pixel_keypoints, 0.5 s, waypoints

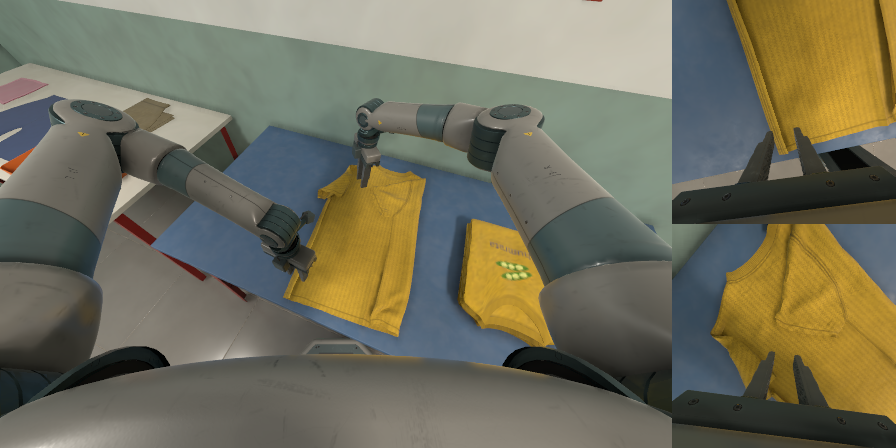R 99 -166 853, -1 56 83, 27 80 -54, 34. L -115 147 669, 0 55 83, 89 38 -25, 37. Base. Head 0 56. Camera 712, 0 -56 -83

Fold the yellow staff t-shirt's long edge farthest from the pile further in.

R529395501522426501527441501 L454546501469578501453566500 B502472585 E501500
